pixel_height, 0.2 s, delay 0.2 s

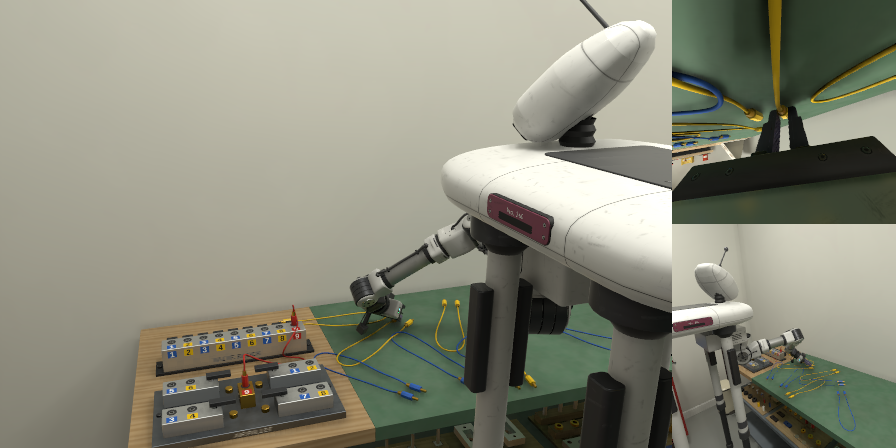R 160 752 1540, 44 63 64, -82 -1 57, 13. Base. Camera 774, -1 29 96, 100 2 0

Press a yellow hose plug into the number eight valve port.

R395296086491507508487 B500500500
